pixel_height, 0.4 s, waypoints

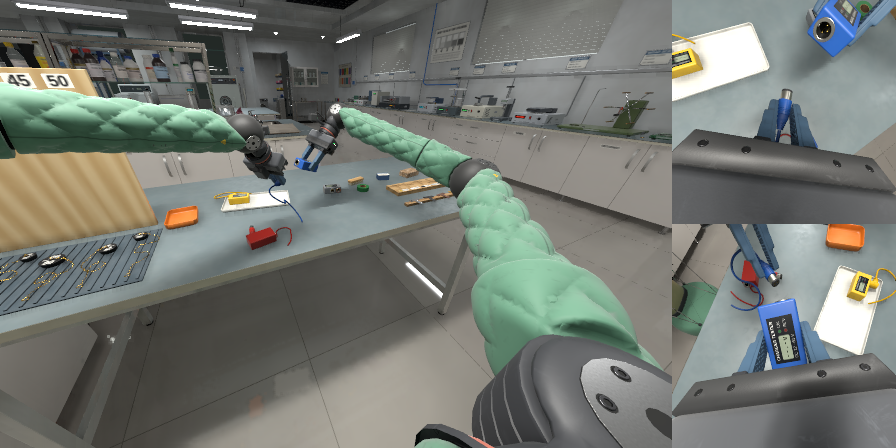R -104 234 806, -55 71 -43, -73 -17 66, 45. L -186 256 700, 16 78 61, 95 4 -31, 18. Camera 419, 0 52 86, 100 0 0

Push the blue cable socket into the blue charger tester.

R306163185500500500490 L270173190510544500482
